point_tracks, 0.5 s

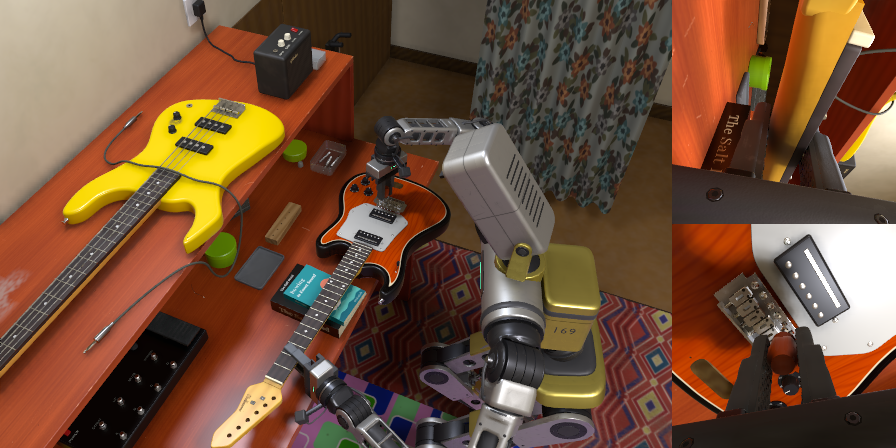R 135 -86 1801, 0 72 69, -74 46 -48, 20. L -103 294 1486, -68 -51 53, 0 -72 -69, 22. Base. Camera 1368, -3 -68 -73
0: (386.1, 157.5, 1.718)
1: (388.8, 188.6, 1.811)
2: (378.7, 194.9, 1.792)
10: (325.0, 385.7, 1.423)
11: (289.2, 346.4, 1.472)
12: (290.1, 357.2, 1.501)
base: (0.000, 0.000, 0.000)

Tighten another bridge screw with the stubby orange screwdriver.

0: (384.7, 158.8, 1.721)
1: (387.6, 194.6, 1.799)
2: (377.8, 191.3, 1.809)
10: (325.0, 386.8, 1.426)
11: (289.5, 350.4, 1.482)
12: (289.9, 355.4, 1.496)
